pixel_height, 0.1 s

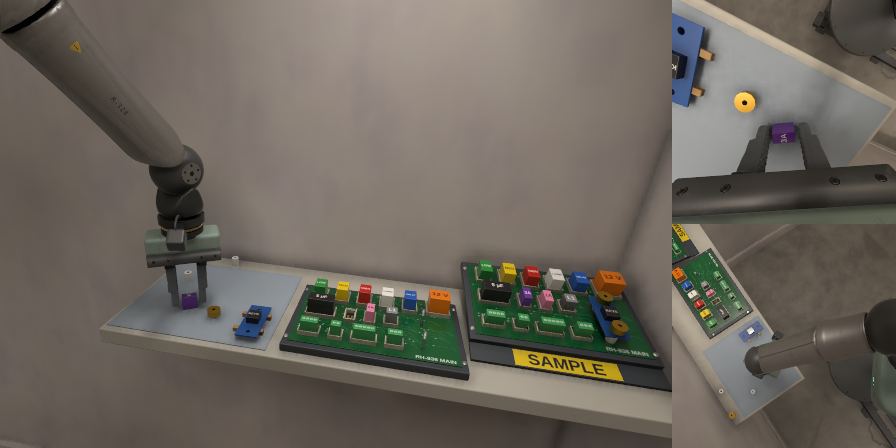R -232 378 576, 0 100 0, -94 0 -35, 33. Base. Camera 401, 2 37 93, 100 -6 0

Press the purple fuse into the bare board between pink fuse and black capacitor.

R188295022500500500500
